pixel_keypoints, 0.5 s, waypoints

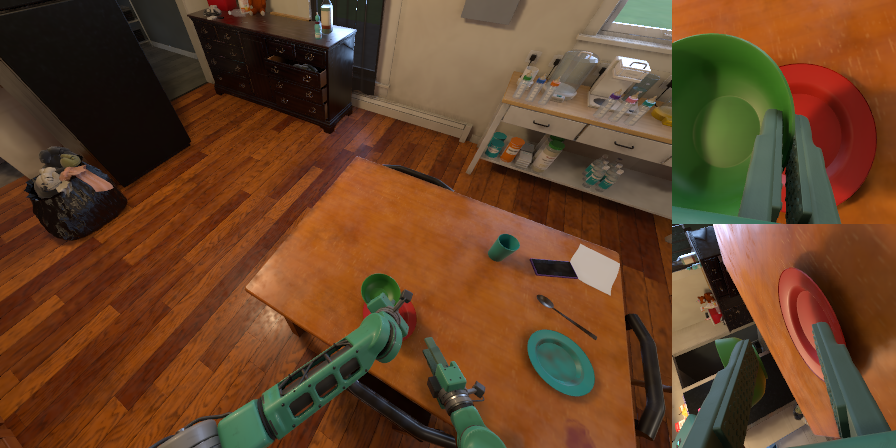R 262 347 721, -15 -48 87, 7 87 49, 42. L 176 245 766, 35 0 94, 58 79 -22, 6. Base. Camera 1639, 0 -60 -80

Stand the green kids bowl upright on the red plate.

R645736462624658468618680469 L563662526571644521568636519 B500500500
